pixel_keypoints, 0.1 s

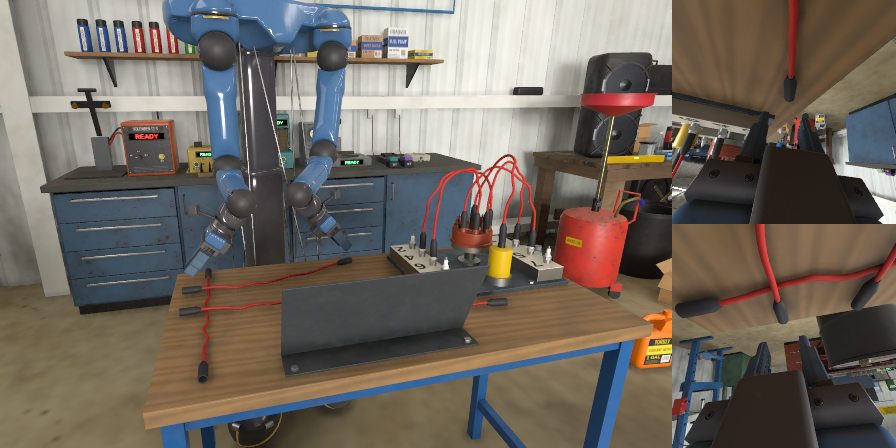R -389 117 1111, -62 78 7, 26 29 -92, 41. L 23 61 1297, 59 65 48, -41 -27 87, 40. Base. Camera 515, 0 -96 -30

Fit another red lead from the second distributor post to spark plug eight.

R383519503357566499356576507 L483497504503530501509538507 B500500500
